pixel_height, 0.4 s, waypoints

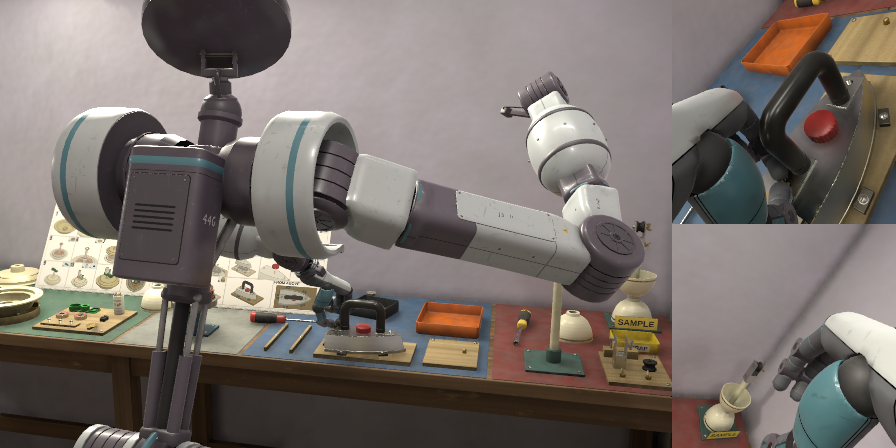R 562 193 1660, 28 93 25, 68 -38 63, 46, tips 22 25 153, 34 91 155, 9 91 154. L -4 615 1726, 0 100 0, -73 0 -68, 0, tips 24 -45 134, 27 -69 136, 8 -55 79. Base. Camera 677, 0 20 98, 100 0 0

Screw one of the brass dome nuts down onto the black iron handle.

R573165484500500500499t500500500i500500499m500500500 L332325062500495501500t502487493i502513492m500500500 B500500500
